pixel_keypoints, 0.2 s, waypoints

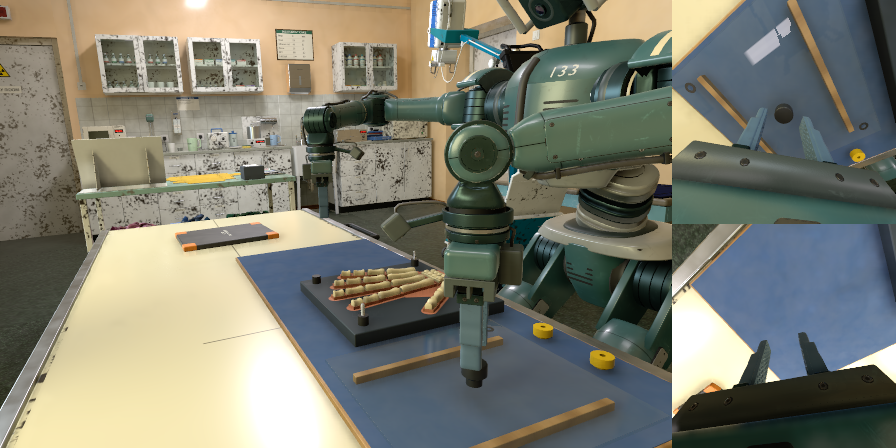R -28 -31 1048, 4 98 21, 2 21 -98, 40. L 151 132 484, 5 98 20, 41 -20 89, 46. Base. Camera 1034, -4 -98 -21

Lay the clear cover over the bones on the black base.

R485403500 L640541506641680500633718515 B500500500
